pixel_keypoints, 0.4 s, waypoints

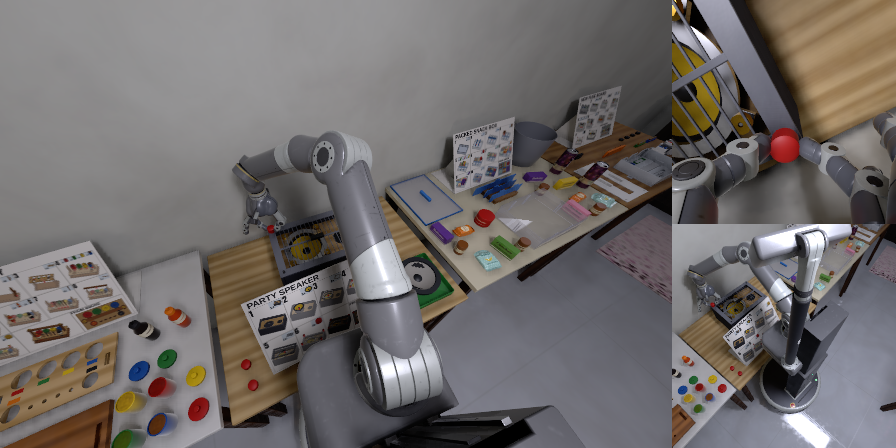R -265 12 978, 3 65 76, -99 -9 11, 24, tips 0 -24 176, 30 94 176, 0 23 177, -30 95 176. Base. Camera 943, 0 -64 -77

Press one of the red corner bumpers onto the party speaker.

R426472501440504500428502502t500498500i500500500m500501500r500500500 B500500499
